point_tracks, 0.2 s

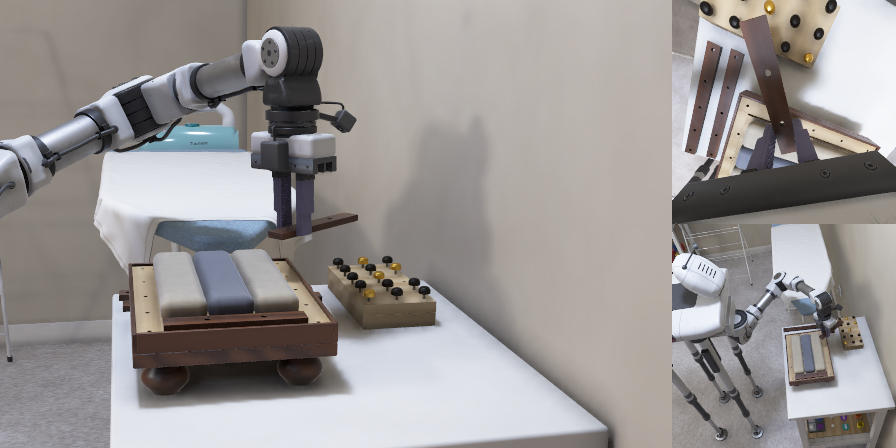R -55 1 1166, 1 98 19, 76 11 -64, 25. Base. Camera 384, 2 -98 -20
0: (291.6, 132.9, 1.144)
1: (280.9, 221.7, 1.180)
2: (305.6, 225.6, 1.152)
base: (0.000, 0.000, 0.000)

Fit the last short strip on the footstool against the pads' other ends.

0: (259.3, 133.0, 1.161)
1: (256.1, 221.2, 1.192)
2: (264.9, 223.5, 1.177)
